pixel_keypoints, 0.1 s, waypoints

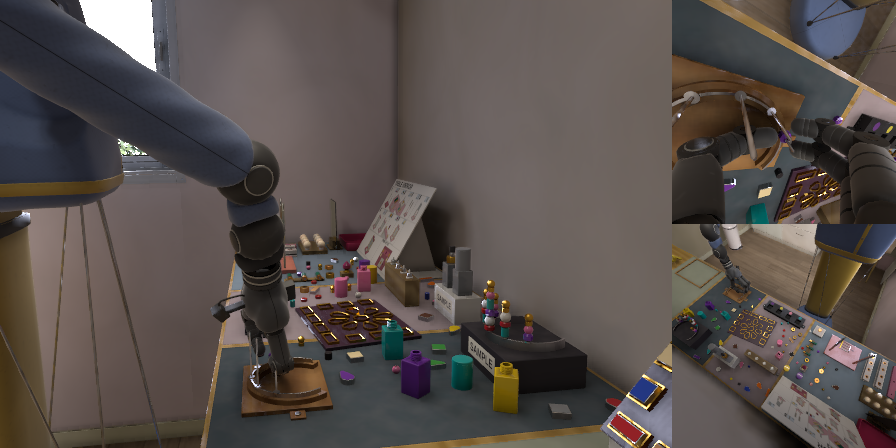R -112 230 898, 1 82 57, -43 -51 74, 14, tips 0 -19 159, 15 17 160, -15 18 160. Camera 393, -1 -99 -15

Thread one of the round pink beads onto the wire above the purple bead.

R428612498438701496431677500t500499500i500502500m500501500
